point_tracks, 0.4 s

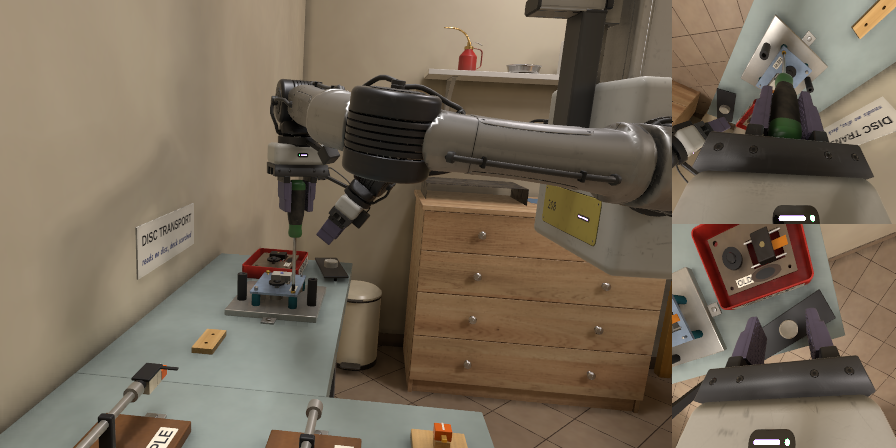R -15 21 1173, -59 75 30, 25 -18 95, 50. L -70 -36 884, -5 98 19, -92 3 -38, 29. Base. Camera 350, 5 -98 -20
0: (359.8, 192.7, 1.137)
1: (324.2, 235.3, 1.140)
2: (332.3, 229.2, 1.207)
10: (297.5, 133.2, 0.861)
11: (281.7, 202.9, 0.875)
12: (308.4, 202.5, 0.893)
base: (0.000, 0.000, 0.000)

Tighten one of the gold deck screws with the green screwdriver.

0: (359.7, 193.1, 1.137)
1: (324.2, 235.7, 1.140)
2: (332.3, 229.6, 1.207)
10: (298.1, 135.6, 0.862)
11: (290.4, 204.1, 0.890)
12: (299.6, 205.7, 0.879)
